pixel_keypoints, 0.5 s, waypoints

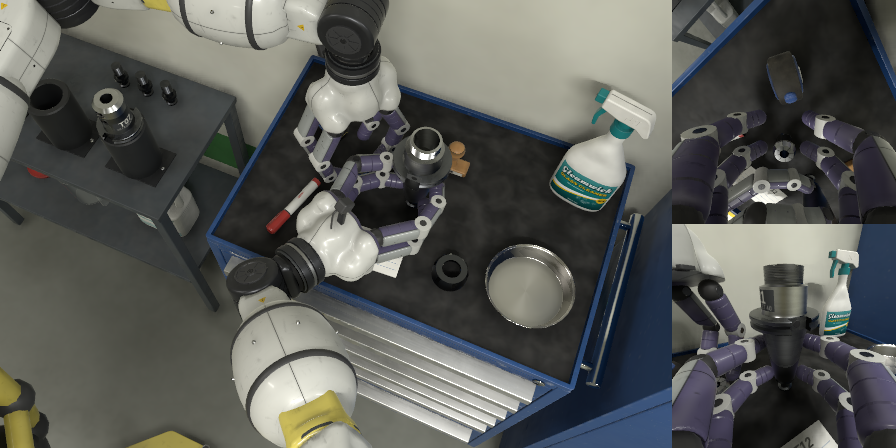R 135 -68 1087, 75 -52 41, 66 68 -34, 54, tips 29 -39 235, 29 41 235, -29 32 233, -29 -30 233. L 30 -136 1162, 2 45 89, 88 -42 20, 58, tips 29 42 234, 29 -42 234, -29 -42 235, -29 42 235. Camera 1987, -1 -43 -90

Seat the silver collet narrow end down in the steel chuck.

R526493500564425497587458502t500513496i500482495m500491497r500508498 L515333500527383498503399502t500485500i500513500m500514499r500483500
